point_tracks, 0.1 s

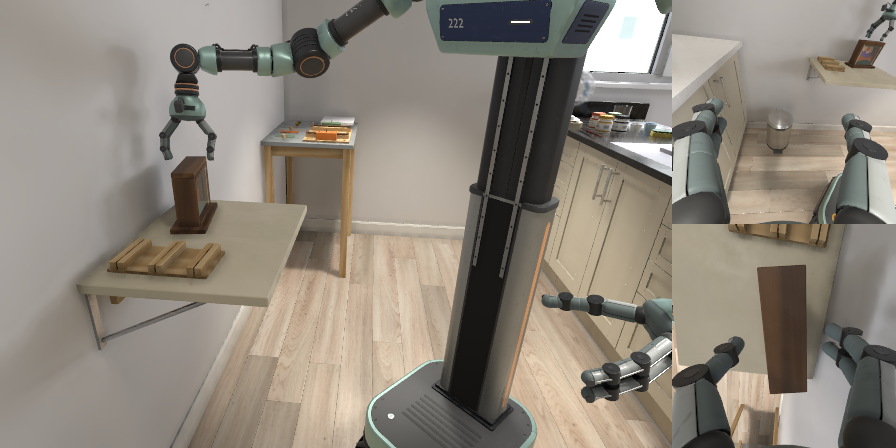R -386 -184 1103, -3 98 19, -99 -1 -10, 90, tips 0 -54 146, 12 53 147, -12 53 147. L 288 138 509, -96 15 24, 15 -44 89, 126, tips 0 75 145, 12 -74 147, -12 -74 147. Base. Camera 469, 3 -92 -40
0: (186.5, 106.1, 1.080)
1: (209.7, 153.8, 1.109)
2: (166.7, 152.7, 1.098)
3: (0.000, -0.054, 0.146)
4: (0.012, 0.053, 0.147)
5: (-0.012, 0.053, 0.147)
10: (686.2, 328.1, 0.481)
11: (553.1, 300.6, 0.574)
12: (595.8, 383.7, 0.445)
13: (0.000, 0.075, 0.145)
14: (0.012, -0.074, 0.147)
15: (-0.012, -0.074, 0.147)
base: (0.000, 0.000, 0.000)

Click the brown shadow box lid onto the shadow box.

0: (191.9, 93.9, 1.059)
1: (214.2, 144.3, 1.094)
2: (166.6, 139.5, 1.078)
3: (0.000, -0.059, 0.146)
4: (0.012, 0.058, 0.147)
5: (-0.012, 0.058, 0.147)
10: (686.5, 328.0, 0.481)
11: (553.4, 300.6, 0.574)
12: (596.2, 383.7, 0.445)
